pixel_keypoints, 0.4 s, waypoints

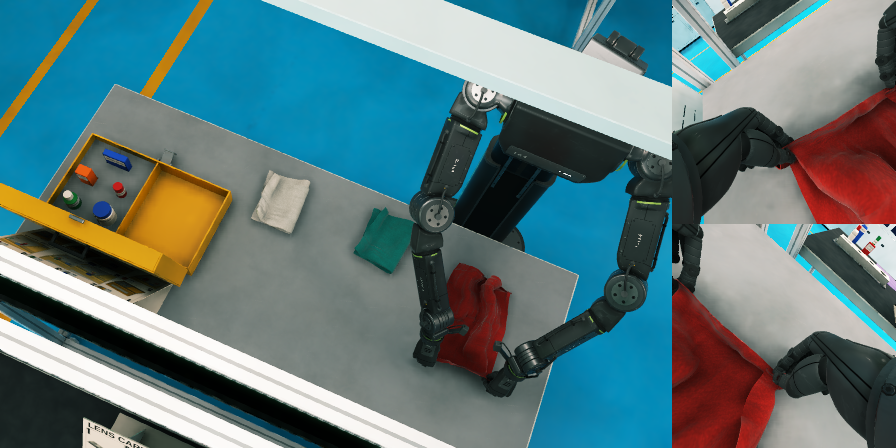R 269 371 1883, 14 18 97, -30 94 -13, 0, tips 15 38 102, 18 46 106, 3 42 103, -8 36 47, -18 35 43. L 425 436 1868, -15 7 99, 40 -91 12, 0, tips 12 -36 105, 23 -41 105, 5 -42 107, -9 -36 47, -18 -35 43. Base. Camera 1894, 6 -37 -93

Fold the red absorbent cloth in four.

R593693499t498497500i501501499m502505501r500499505l500499503 L666741498651723499648737498t501496497i497499499m500500497r500501505l501502505 B500500500
